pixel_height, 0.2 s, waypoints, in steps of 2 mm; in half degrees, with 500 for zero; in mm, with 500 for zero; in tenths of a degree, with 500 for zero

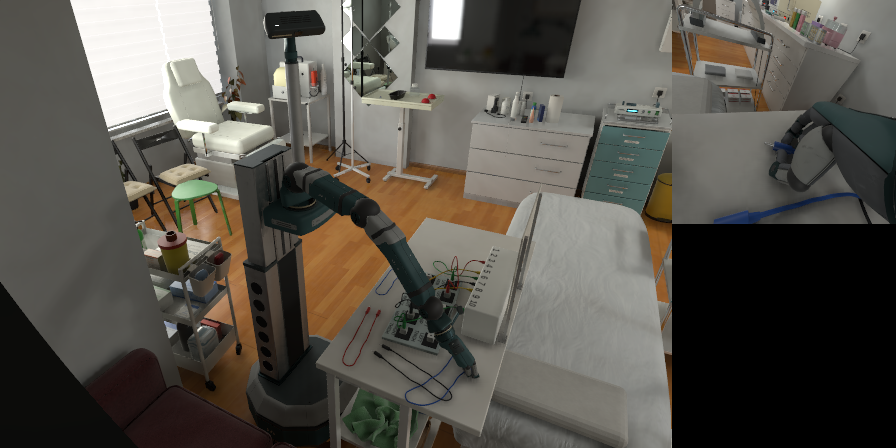R 385 1069 940, 34 94 10, 32 -1 -95, 4, tips 17 33 106, 18 58 108, 6 44 63. Base. Camera 1915, -1 49 87, 100 3 0

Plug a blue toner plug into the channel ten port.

R468371421506519481501t500501500i499502502m500500500
